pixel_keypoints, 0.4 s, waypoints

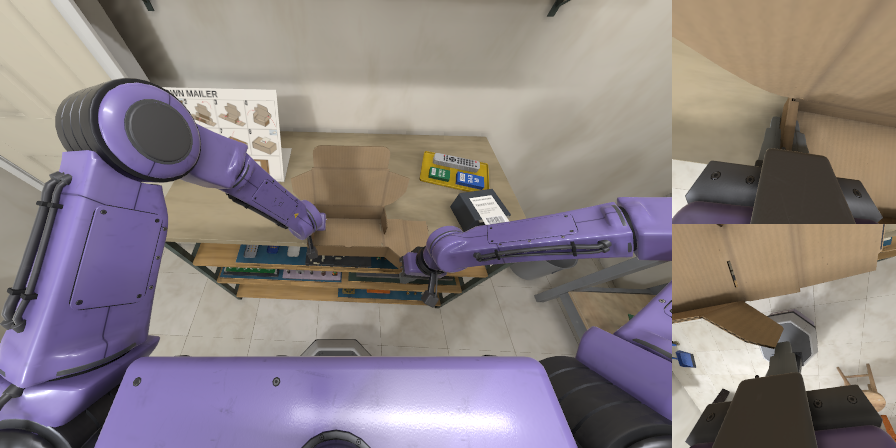R 193 151 640, -19 48 86, 98 13 15, 0. L -74 -4 743, 2 3 100, 100 2 -2, 13. Base. Head 0 57. Camera 1496, 0 -54 -84

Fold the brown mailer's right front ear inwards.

R580556504554574506563575509 L471499509479499508472499508 B500500500 E501499
